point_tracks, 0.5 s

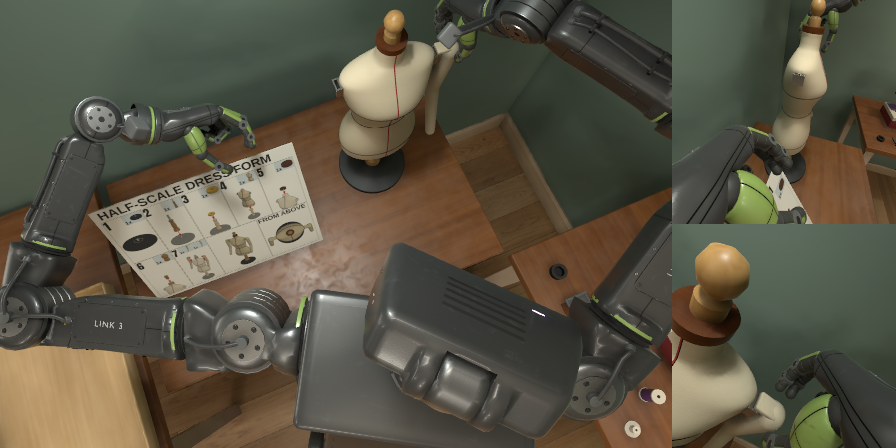R 196 -310 772, 1 23 97, -35 -91 22, 44, tips 15 17 125, 24 76 126, 7 77 126, -10 42 59, -22 40 54. L -173 -122 801, 57 57 60, -59 79 -19, 43, tips 15 -18 124, 24 -75 125, 7 -76 125, -10 -40 66, -21 -39 59. Base. Camera 1109, -1 -26 -97
0: (471.2, -11.9, 0.656)
1: (458.9, 55.5, 0.766)
2: (443.6, 24.2, 0.779)
3: (0.015, 0.017, 0.125)
4: (0.024, 0.076, 0.126)
5: (0.007, 0.077, 0.126)
6: (-0.010, 0.042, 0.059)
7: (-0.022, 0.040, 0.054)
10: (183.9, 104.1, 0.730)
11: (224.9, 167.2, 0.795)
12: (247.4, 140.0, 0.807)
13: (0.015, -0.018, 0.124)
14: (0.024, -0.075, 0.125)
15: (0.007, -0.076, 0.125)
16: (-0.010, -0.040, 0.066)
17: (-0.021, -0.039, 0.059)
base: (0.000, 0.000, 0.000)

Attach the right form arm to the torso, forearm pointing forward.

0: (474.7, -20.6, 0.640)
1: (462.0, 50.2, 0.750)
2: (446.1, 17.3, 0.764)
3: (0.015, 0.016, 0.125)
4: (0.024, 0.077, 0.126)
5: (0.006, 0.077, 0.125)
6: (-0.010, 0.041, 0.064)
7: (-0.021, 0.040, 0.057)
10: (205.0, 181.3, 0.800)
11: (213.0, 232.1, 0.884)
12: (244.0, 227.6, 0.877)
